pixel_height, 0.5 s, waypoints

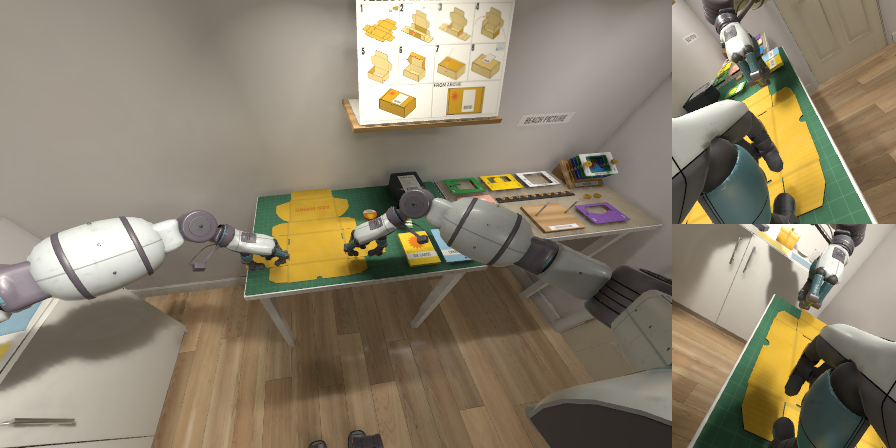R 90 638 423, -10 99 -1, -99 -10 -6, 16, tips 24 33 133, 26 83 135, 8 54 93. L -212 637 379, 11 99 2, -97 11 -23, 15, tips 24 -33 133, 26 -84 136, 8 -54 93. Base. Head -9 49. Camera 686, 0 75 66, 100 0 0

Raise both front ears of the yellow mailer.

R361256032500500500501t500500500i500500500m500500500 L271267033500500500499t500500501i500500500m500500499 B500500500 E500500
